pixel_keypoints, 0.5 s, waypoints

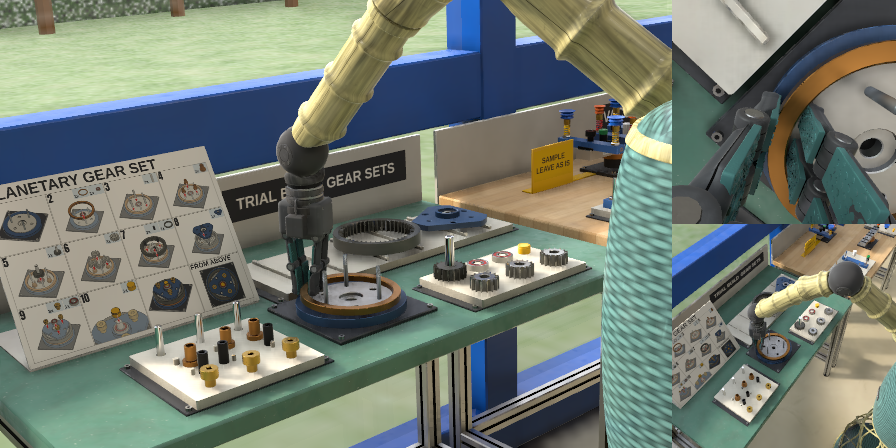R -47 98 1688, 4 96 29, 92 8 -38, 18. Camera 615, -6 -96 -28

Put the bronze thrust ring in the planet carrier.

R470485501458581502486587499
